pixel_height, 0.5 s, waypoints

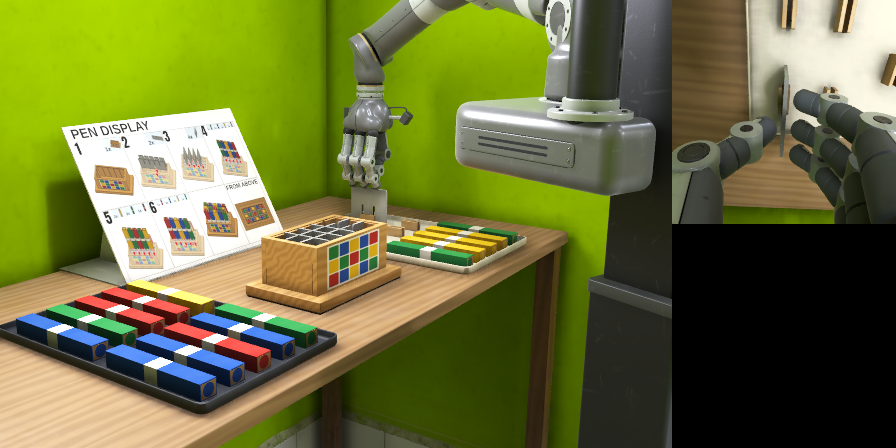R 74 324 1755, 0 100 0, -58 0 -81, 13, tips 0 -19 176, 30 17 178, 0 17 178, -30 17 178. Base. Camera 433, 0 24 97, 100 0 0

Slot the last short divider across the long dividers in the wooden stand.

R368185089500500500499t500500500i500499500m500499500r500500500 B500500499
